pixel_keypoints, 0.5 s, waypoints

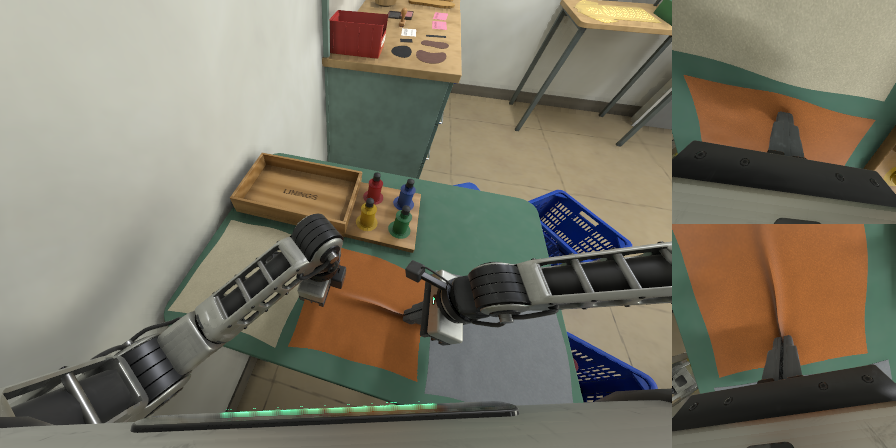R 152 188 515, -33 48 82, 29 -77 57, 2. L -28 145 550, 0 58 81, 30 -77 56, 0. Base. Head -2 54. Camera 543, 0 -59 -81

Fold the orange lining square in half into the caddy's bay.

R613617507572642509573630502 L483555481490576505481614463 B500500500 E500500
